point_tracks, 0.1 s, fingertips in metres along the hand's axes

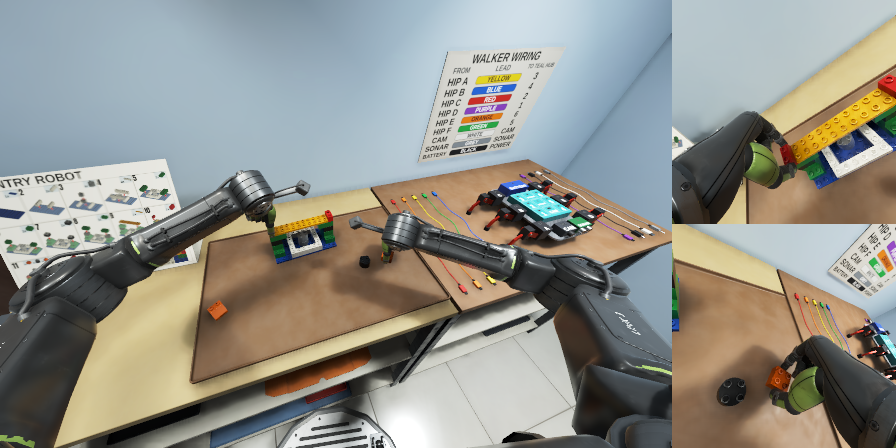R 154 88 668, -1 73 68, 37 -63 68, 19, tips 15 23 124, 15 70 125, 6 43 74, -10 40 66, -21 39 60. L -184 11 629, -1 73 68, 37 64 -67, 14, tips 15 -26 124, 15 -67 125, 7 -45 63, -10 -43 56, -22 -42 51. Base. Camera 546, 0 -73 -68
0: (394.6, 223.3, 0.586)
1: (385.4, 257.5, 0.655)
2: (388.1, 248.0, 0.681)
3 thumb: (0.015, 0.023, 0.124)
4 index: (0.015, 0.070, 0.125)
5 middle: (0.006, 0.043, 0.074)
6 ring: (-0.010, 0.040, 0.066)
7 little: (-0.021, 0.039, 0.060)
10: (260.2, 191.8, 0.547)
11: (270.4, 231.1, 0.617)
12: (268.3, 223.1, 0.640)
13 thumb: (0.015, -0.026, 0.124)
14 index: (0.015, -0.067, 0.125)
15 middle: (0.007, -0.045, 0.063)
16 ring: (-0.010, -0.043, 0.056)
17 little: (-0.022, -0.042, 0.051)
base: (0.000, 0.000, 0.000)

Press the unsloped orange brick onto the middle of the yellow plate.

0: (394.9, 223.0, 0.586)
1: (385.8, 256.6, 0.657)
2: (388.2, 248.3, 0.680)
3 thumb: (0.015, 0.025, 0.124)
4 index: (0.015, 0.065, 0.125)
5 middle: (0.007, 0.044, 0.073)
7 little: (-0.022, 0.039, 0.059)
10: (260.5, 194.0, 0.550)
11: (270.1, 231.2, 0.625)
12: (268.9, 226.6, 0.639)
13 thumb: (0.017, -0.050, 0.117)
14 index: (0.018, -0.044, 0.117)
17 little: (-0.021, -0.041, 0.051)
